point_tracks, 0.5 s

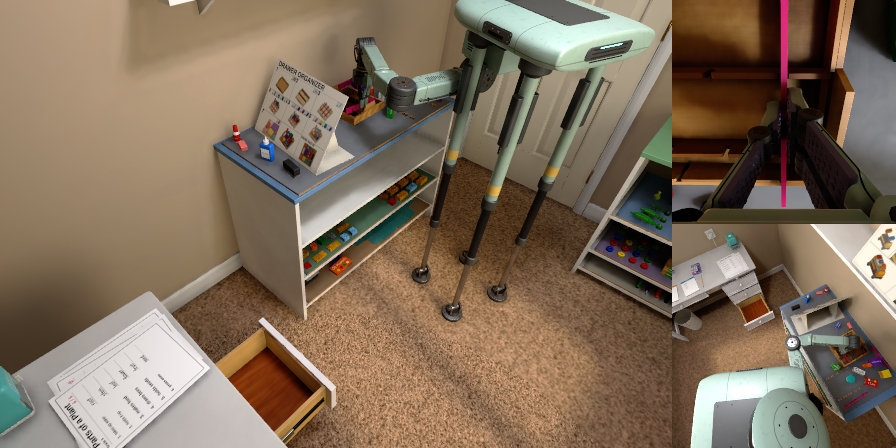R 115 -534 1848, -1 72 69, 73 48 -48, 4. Base. Camera 1695, 1 -72 -69
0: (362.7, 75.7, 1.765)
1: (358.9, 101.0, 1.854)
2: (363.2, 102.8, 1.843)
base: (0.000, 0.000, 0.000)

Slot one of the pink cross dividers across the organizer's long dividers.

0: (362.4, 78.1, 1.774)
1: (359.3, 103.4, 1.862)
2: (362.8, 104.9, 1.852)
